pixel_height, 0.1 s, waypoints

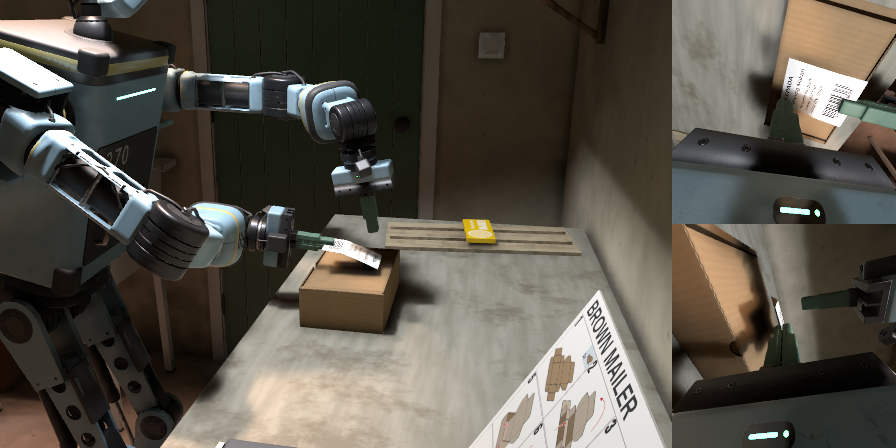R -17 430 1243, 99 12 -8, 12 -99 -2, 0. L 70 393 1243, 19 98 -1, -96 19 19, 0. Base. Camera 556, 0 30 95, 100 0 0

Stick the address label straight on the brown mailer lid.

R328254103502503509501 L371241134500499500501 B500500500
